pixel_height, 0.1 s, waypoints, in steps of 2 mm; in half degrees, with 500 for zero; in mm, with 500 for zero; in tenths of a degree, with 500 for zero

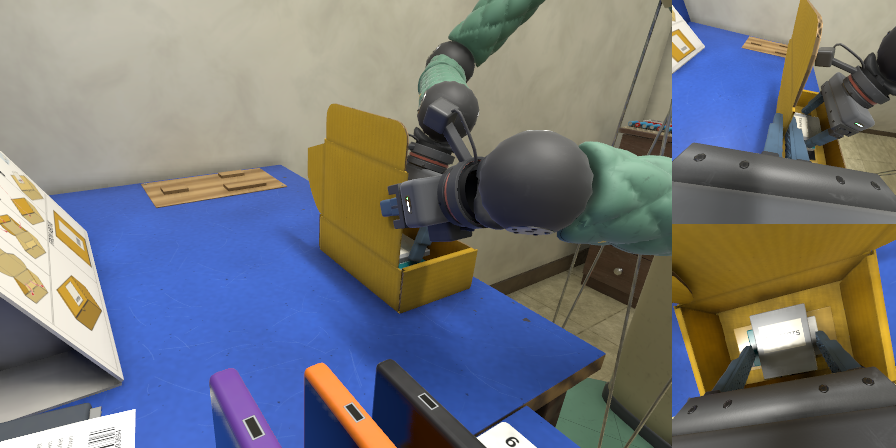R 106 299 626, -30 94 -17, -51 0 86, 85. L 80 201 520, -43 43 79, 88 1 48, 6. Base. Camera 1145, 1 40 92, 100 -3 0

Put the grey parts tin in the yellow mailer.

R398216443500500500500 L393206472501500500494 B500500500
